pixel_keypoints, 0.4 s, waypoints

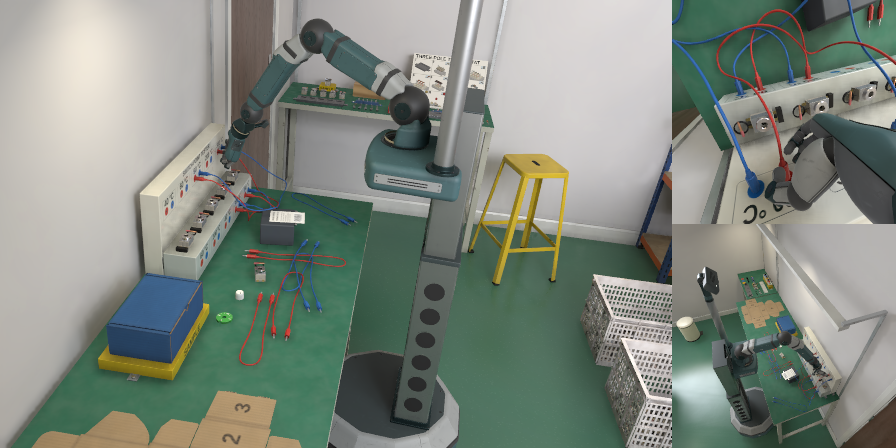R -394 -248 2178, -56 1 83, -14 98 -11, 13, tips 18 27 106, 17 67 107, 6 43 73. Base. Camera 1824, 8 -88 -47

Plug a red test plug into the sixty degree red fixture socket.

R404388501390385502388403501t500499500i500500500m500500501 B500500499
